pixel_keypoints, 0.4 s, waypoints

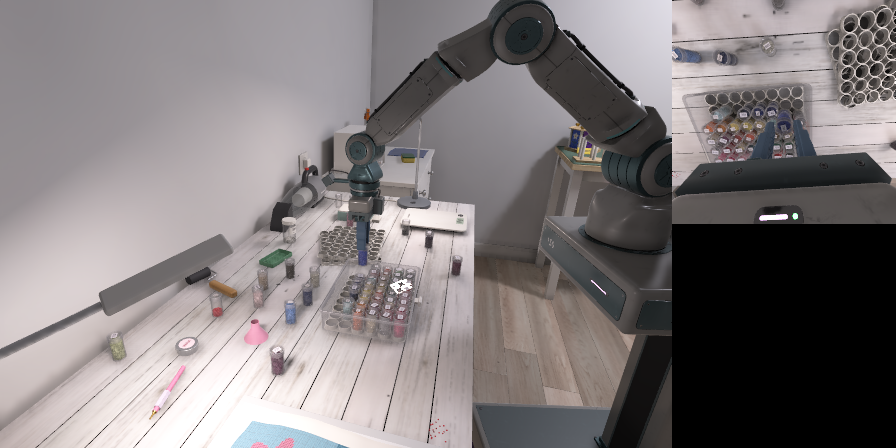R 64 42 952, 0 93 37, 28 -36 89, 26. Base. Camera 1276, 0 -93 -37

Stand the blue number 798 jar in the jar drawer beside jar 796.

R527457506525533510528523503 B500500500
